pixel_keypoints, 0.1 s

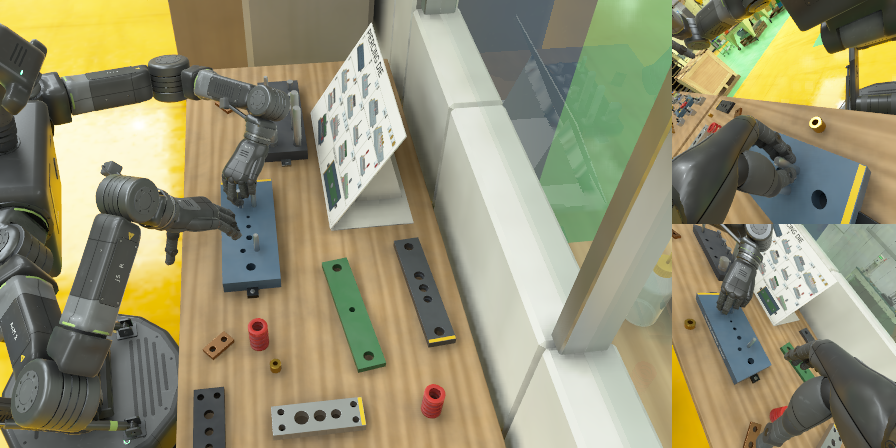R -247 33 1235, -1 67 74, 76 -47 44, 96, tips 15 -12 123, 21 106 124, 4 106 125, -13 107 122, -28 104 102. L -216 -62 1540, -4 72 70, 50 -59 64, 2, tips 15 -37 124, 23 -55 126, 6 -55 126, -10 -43 56, -22 -42 51. Base. Camera 1163, 1 -67 -74

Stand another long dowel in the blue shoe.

R353457500t500500500 L400397502405456500401463503t498492497i500503499m500507497r499500500l501500501
